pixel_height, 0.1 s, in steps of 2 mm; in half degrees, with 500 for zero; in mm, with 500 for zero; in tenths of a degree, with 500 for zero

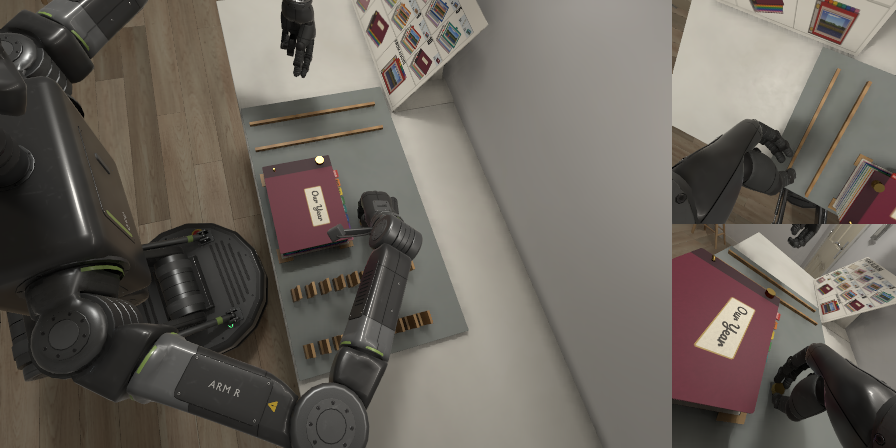R 140 758 270, 0 100 0, -1 0 100, 12, tips 15 31 124, 24 58 126, 6 57 125, -10 40 61, -21 40 55. L -26 645 591, -15 67 -72, -16 -74 -66, 15, tips 15 -32 125, 24 -62 126, 6 -62 126, -10 -41 66, -21 -40 59. Base. Camera 1592, 9 94 32, 100 -9 0

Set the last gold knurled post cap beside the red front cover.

R361212431500496500488t501512497i498493498m500495497r500500497l500499499 L298069474500500500499t500500500i500501500m500500500r500500499l500500499 B500500500
